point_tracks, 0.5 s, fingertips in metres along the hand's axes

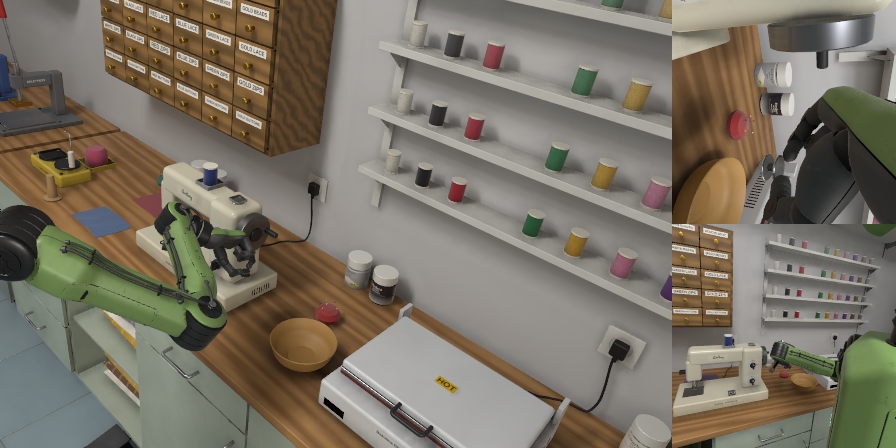R -216 117 1335, 56 83 5, 51 -40 76, 9, tips 18 30 107, 18 62 109, 6 45 64, -10 42 57. Camera 984, 13 -86 -49
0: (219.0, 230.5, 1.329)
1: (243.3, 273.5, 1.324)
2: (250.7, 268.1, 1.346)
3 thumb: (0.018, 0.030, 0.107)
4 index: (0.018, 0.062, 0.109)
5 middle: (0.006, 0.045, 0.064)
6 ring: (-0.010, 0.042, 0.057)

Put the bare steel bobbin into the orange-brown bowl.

0: (264.2, 255.9, 1.352)
1: (280.3, 301.6, 1.331)
2: (287.0, 298.7, 1.342)
3 thumb: (0.017, 0.034, 0.105)
4 index: (0.019, 0.057, 0.107)
6 ring: (-0.010, 0.041, 0.058)
